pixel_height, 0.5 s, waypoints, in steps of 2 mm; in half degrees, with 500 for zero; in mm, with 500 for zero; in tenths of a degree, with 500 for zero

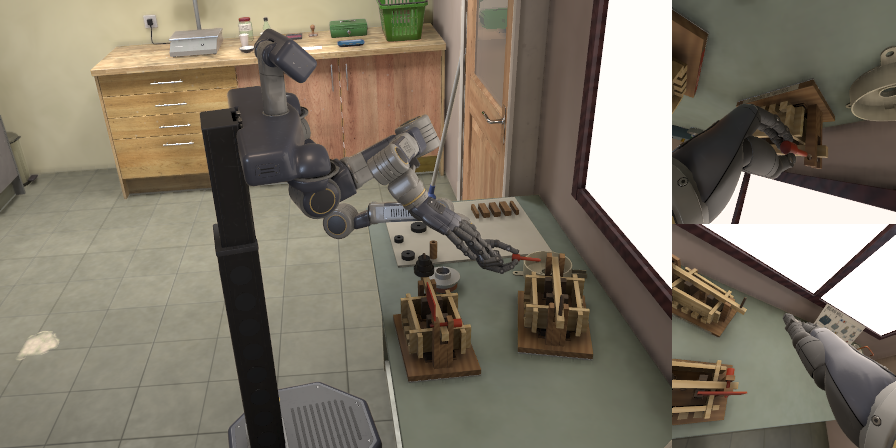R 185 758 1242, 0 100 0, 94 0 -34, 28, tips 56 104 74, 26 140 101, 5 154 102, -18 144 97, -39 121 88. L 425 977 1556, 97 3 -23, 14 -86 48, 12, tips 15 -33 125, 24 -62 125, 6 -59 125, -10 -43 56, -22 -42 51. Base. Camera 1908, -3 48 88, 100 7 0

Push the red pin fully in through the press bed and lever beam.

R442251575500500500499t500500500i501503497m500499500r500500500l500502497 L514256466500500500488t502486496i498510497m500505498r500500500l501501501 B500500500
